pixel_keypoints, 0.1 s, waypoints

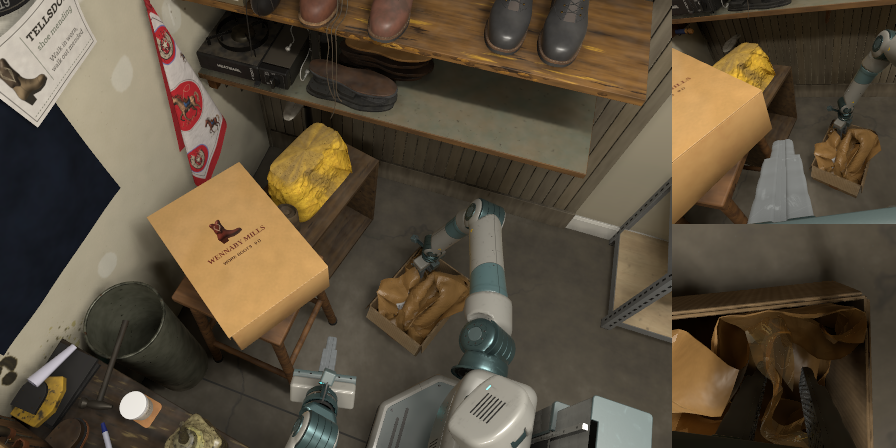R 371 200 2025, 4 47 88, 82 -52 24, 35. L -10 275 1112, 11 -42 90, 99 10 -7, 0. Camera 2000, -2 -49 -87

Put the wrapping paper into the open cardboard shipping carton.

R592542474583565475593554475 L488733500499678500490676500
